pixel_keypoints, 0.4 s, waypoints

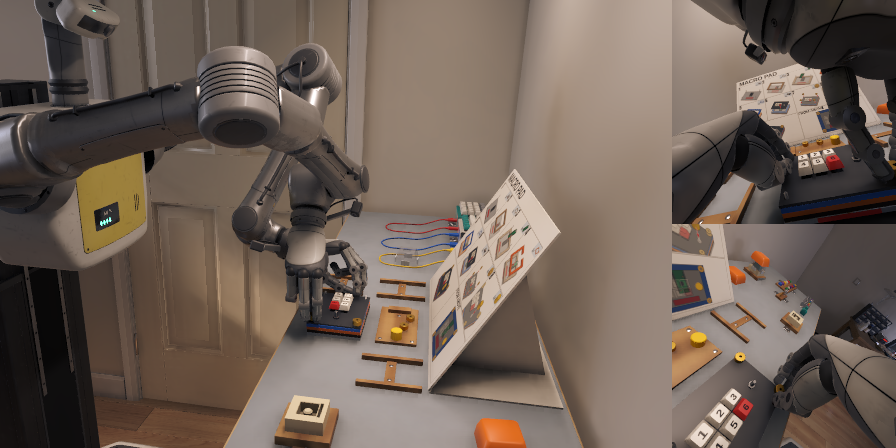R -42 153 961, -3 95 30, -8 30 -95, 9, tips 16 38 135, 26 65 136, 7 62 136, -10 44 71. L 28 133 1061, 49 86 -14, -86 50 9, 0, tips 19 -52 129, 25 -62 135, 7 -64 135, -11 -45 64. Base. Camera 481, 2 -95 -30

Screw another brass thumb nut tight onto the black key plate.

R477533501480626494473631507t502518493i498487496m499493496r500500495 L485526501509609502518602502t497508503i499503499m500504499r500500500 B500500500
